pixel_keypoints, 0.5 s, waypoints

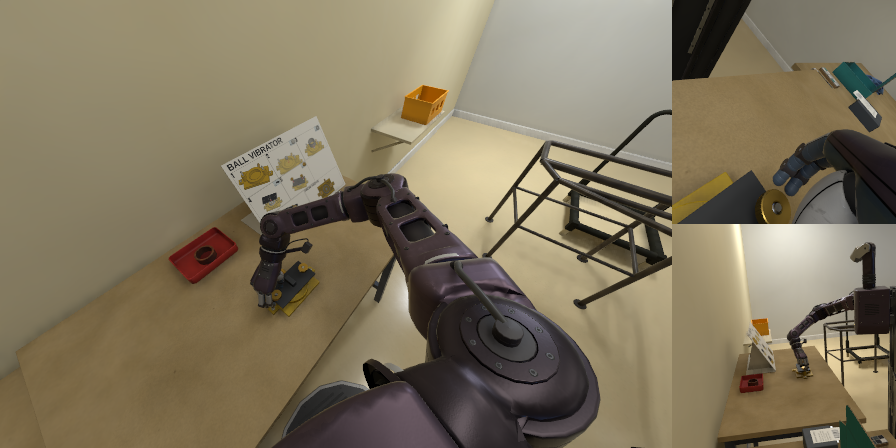R -163 189 605, 0 66 75, -35 70 -62, 39, tips 12 14 105, 20 65 105, 5 66 105, -8 34 56, -18 33 51. Base. Head -34 49. Camera 640, 0 -66 -75

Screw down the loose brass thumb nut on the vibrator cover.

R429570500444591495435615507t500505500i500494500m500495500r500501500l500500500 B500500500 E501500
